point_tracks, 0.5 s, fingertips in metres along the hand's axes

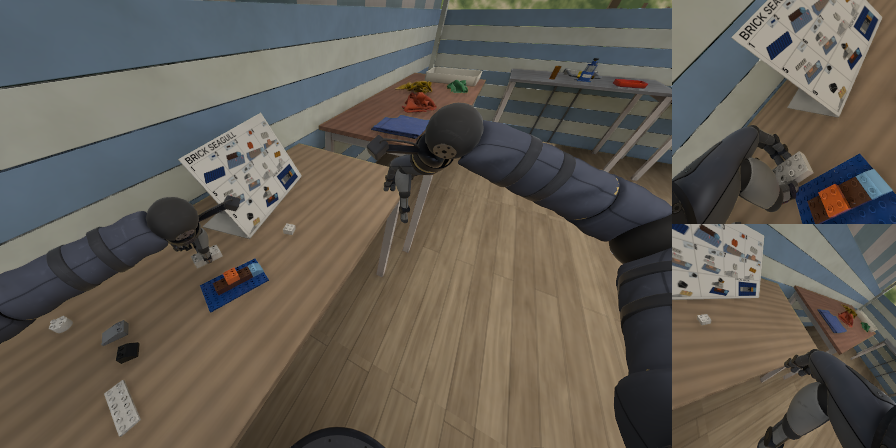R 137 -53 535, 0 74 67, -11 -67 74, 96, tips 15 -12 123, 21 106 124, 4 106 125, -13 107 122, -28 104 102. L -332 75 594, -1 74 67, 64 52 -57, 27, tips 16 -25 124, 24 -67 125, 7 -67 125, -10 -43 56, -22 -41 51. Base. Camera 561, 0 -74 -67
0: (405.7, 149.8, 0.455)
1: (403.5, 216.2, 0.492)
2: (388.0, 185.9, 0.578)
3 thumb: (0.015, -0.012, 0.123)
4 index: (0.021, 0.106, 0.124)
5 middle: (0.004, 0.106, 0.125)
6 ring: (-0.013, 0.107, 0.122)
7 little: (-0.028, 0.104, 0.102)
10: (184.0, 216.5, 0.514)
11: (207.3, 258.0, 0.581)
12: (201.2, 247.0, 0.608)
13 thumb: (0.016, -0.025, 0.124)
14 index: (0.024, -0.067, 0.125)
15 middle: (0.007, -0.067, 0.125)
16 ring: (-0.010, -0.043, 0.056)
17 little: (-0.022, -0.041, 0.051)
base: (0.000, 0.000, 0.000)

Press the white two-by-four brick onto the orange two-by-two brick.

0: (405.8, 150.0, 0.455)
1: (403.5, 216.3, 0.492)
2: (388.0, 186.0, 0.578)
10: (208.0, 230.8, 0.521)
11: (226.9, 268.6, 0.591)
12: (223.0, 260.5, 0.611)
13 thumb: (0.016, -0.037, 0.122)
14 index: (0.023, -0.062, 0.124)
15 middle: (0.006, -0.061, 0.123)
16 ring: (-0.010, -0.044, 0.055)
17 little: (-0.021, -0.041, 0.051)
